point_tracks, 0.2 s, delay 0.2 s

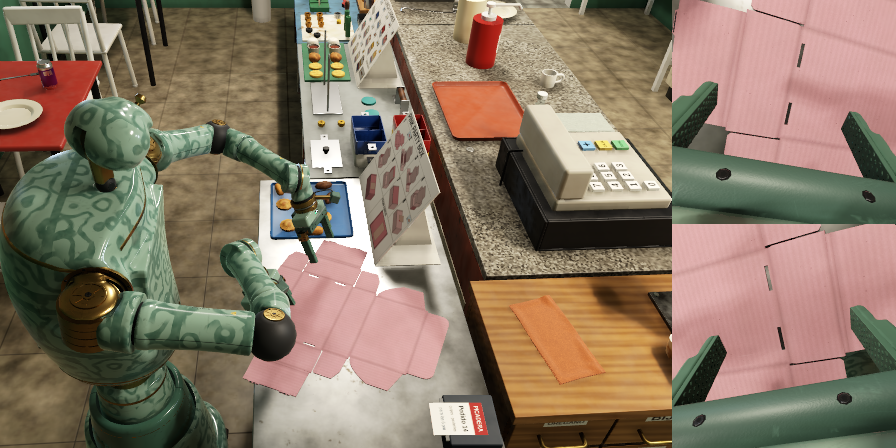R -134 230 1459, 36 74 56, -35 67 -66, 110. L -40 60 1649, 31 84 44, -35 53 -77, 110. Base. Camera 2045, 3 -75 -66
0: (257.3, 284.3, 1.392)
1: (289.8, 298.4, 1.502)
2: (267.6, 340.2, 1.417)
10: (305.6, 207.2, 1.597)
11: (311.3, 258.8, 1.599)
12: (328.9, 232.0, 1.699)
base: (0.000, 0.000, 0.000)

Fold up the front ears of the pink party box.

0: (265.0, 296.7, 1.418)
1: (293.7, 314.8, 1.518)
2: (277.8, 345.7, 1.454)
10: (310.0, 222.7, 1.615)
11: (318.1, 269.9, 1.630)
12: (330.7, 249.8, 1.704)
